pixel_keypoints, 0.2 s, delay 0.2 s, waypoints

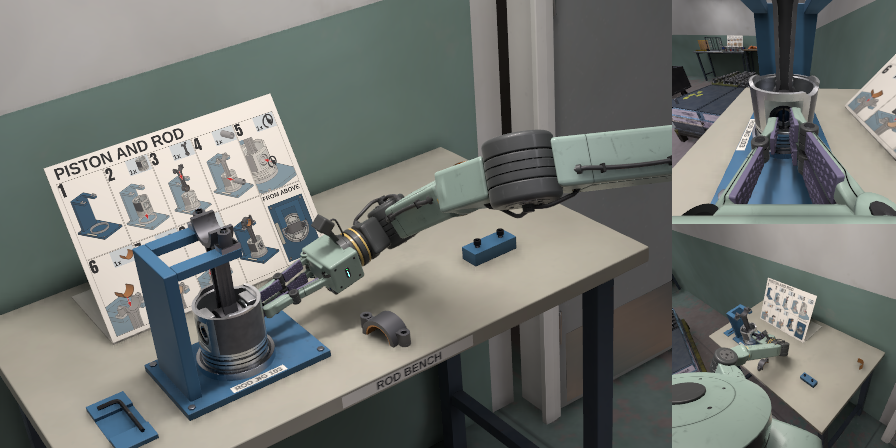R -100 121 1657, -79 51 -33, -54 -35 77, 14. Base. Camera 1711, -11 -88 -47

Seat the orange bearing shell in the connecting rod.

R515539515460606514447591516 B500500500
